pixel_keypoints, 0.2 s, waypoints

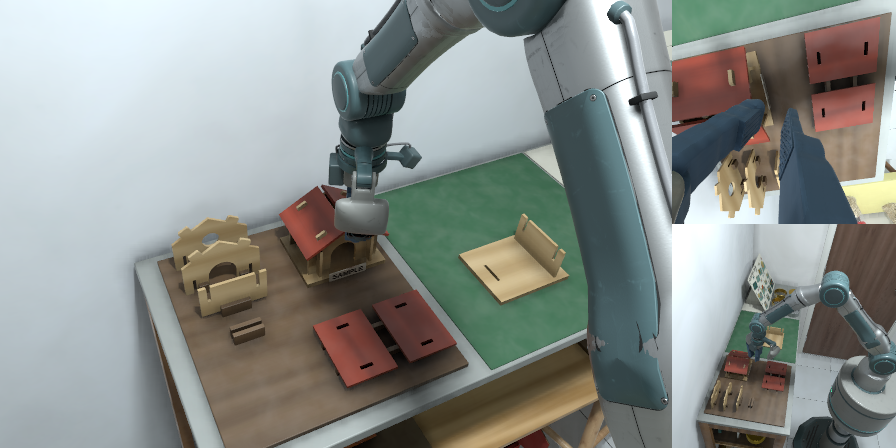R 30 11 932, -4 74 67, -3 67 -74, 23. Base. Camera 778, 5 -74 -67

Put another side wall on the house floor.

R491424489487503489490533489
